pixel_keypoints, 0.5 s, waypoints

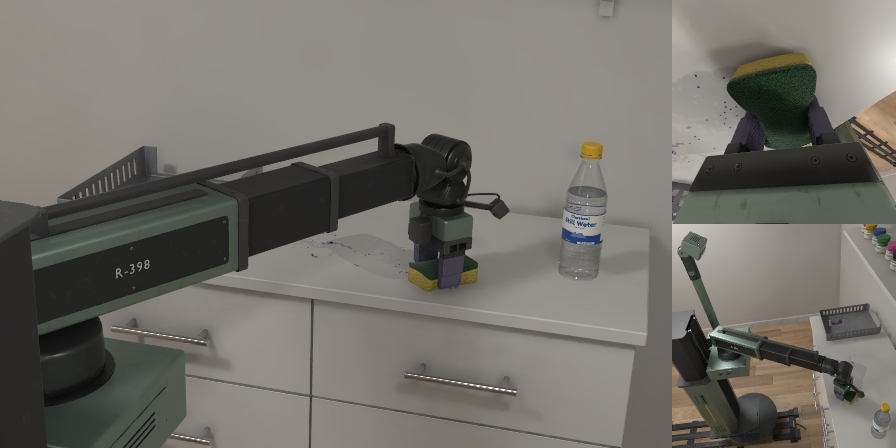R 158 74 1623, -2 94 35, 52 31 -80, 50. Base. Camera 646, 2 -94 -35

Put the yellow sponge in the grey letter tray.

R609464494593563493617584495 B500500500
